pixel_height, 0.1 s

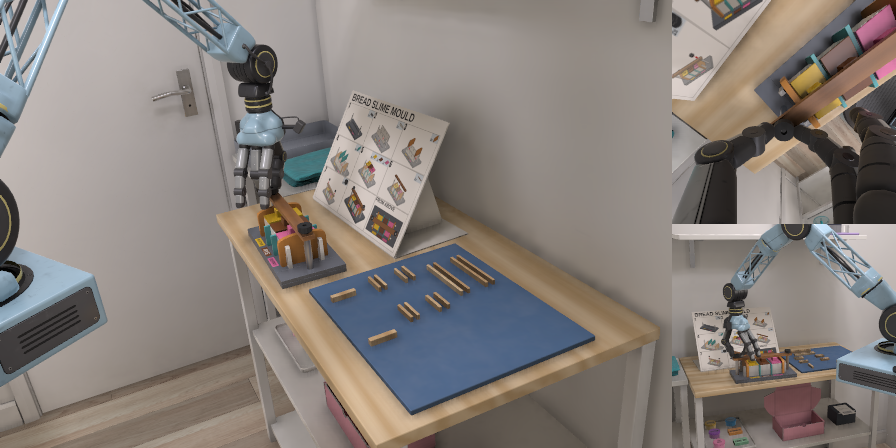R -206 507 1358, 0 100 0, -36 0 -93, 23, tips 0 -24 176, 30 94 177, 0 22 178, -30 95 176. Camera 633, -4 42 91, 99 11 0

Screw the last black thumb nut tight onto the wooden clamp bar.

R270183127500497500501t500499500i500500499m500501500r500500500
